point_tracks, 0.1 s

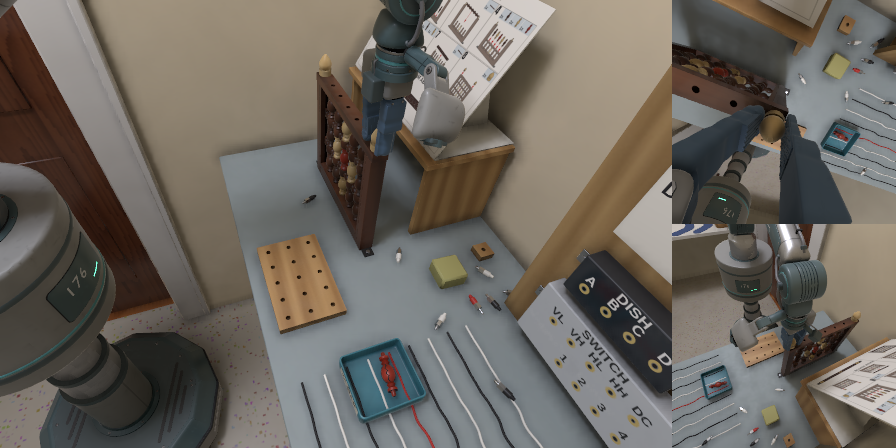R 81 -136 664, -4 67 74, 43 68 -59, 26. Camera 690, 4 -67 -74
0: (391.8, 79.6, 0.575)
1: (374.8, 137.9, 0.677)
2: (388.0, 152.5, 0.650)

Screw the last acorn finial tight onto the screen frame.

0: (392.3, 79.1, 0.575)
1: (373.0, 135.3, 0.681)
2: (390.7, 154.4, 0.646)
